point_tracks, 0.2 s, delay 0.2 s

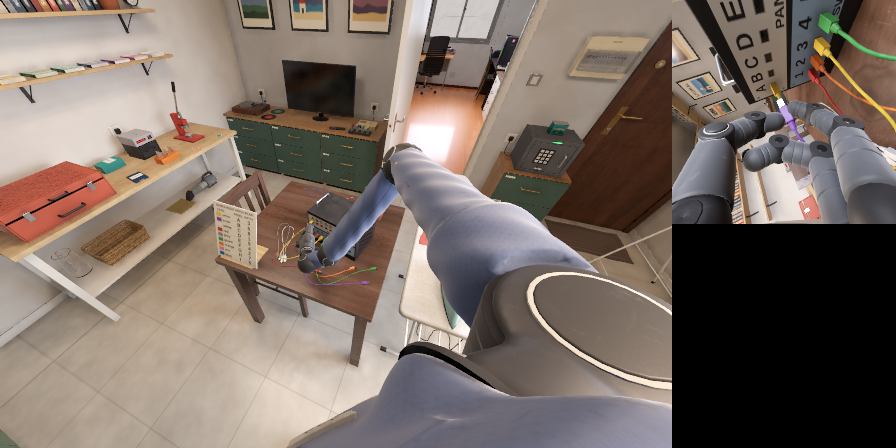R -145 37 1155, -13 -44 89, -32 86 39, 0, tips 0 -11 166, 15 14 177, -15 -25 119. Base. Camera 1732, 0 -72 -69
0: (305.8, 243.4, 1.048)
1: (306.0, 228.9, 1.151)
2: (304.8, 232.4, 1.159)
3: (0.000, -0.011, 0.166)
4: (0.015, 0.014, 0.177)
5: (-0.015, -0.025, 0.119)
base: (0.000, 0.000, 0.000)

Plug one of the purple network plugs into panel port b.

0: (307.0, 244.9, 1.057)
1: (306.7, 228.9, 1.155)
2: (305.2, 232.2, 1.163)
3: (0.000, -0.001, 0.160)
4: (0.015, -0.002, 0.170)
